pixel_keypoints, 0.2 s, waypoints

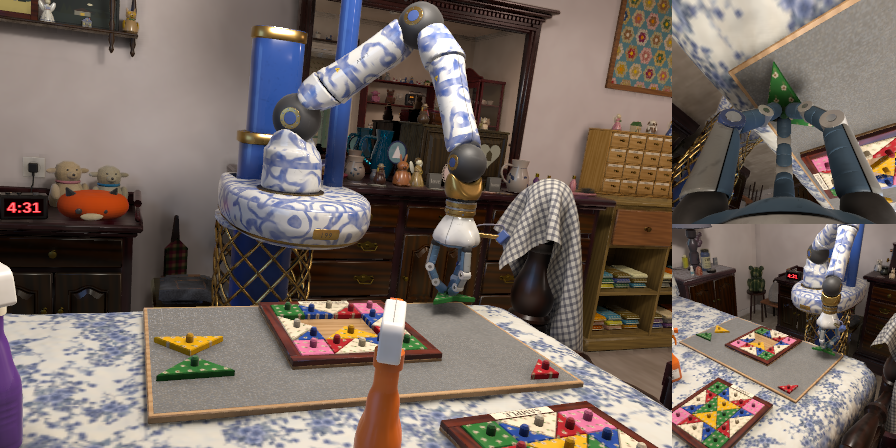R 229 128 1153, -10 98 19, -61 9 -79, 7, tips 0 -12 146, 9 5 145, -10 6 146. Base. Camera 388, 10 -98 -20

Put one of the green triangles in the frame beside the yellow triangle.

R600494453591583454590587455t500505498i494496497m506496496 B500500500
